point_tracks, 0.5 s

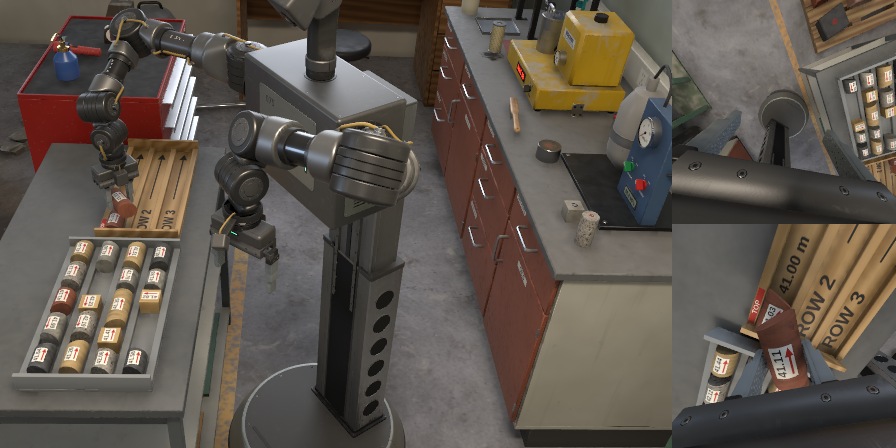R -589 -62 1972, -5 79 61, 78 -35 52, 47. L -168 88 1329, -5 79 61, -83 -37 41, 110. Base. Camera 2128, 5 -79 -61
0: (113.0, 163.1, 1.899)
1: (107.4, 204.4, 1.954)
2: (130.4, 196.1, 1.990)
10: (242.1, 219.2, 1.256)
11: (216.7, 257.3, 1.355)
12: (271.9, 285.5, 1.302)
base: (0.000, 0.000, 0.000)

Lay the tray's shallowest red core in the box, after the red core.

0: (110.4, 149.1, 1.979)
1: (107.3, 185.4, 2.049)
2: (125.1, 185.2, 2.054)
10: (242.2, 219.3, 1.255)
11: (216.9, 257.3, 1.355)
12: (272.1, 285.6, 1.302)
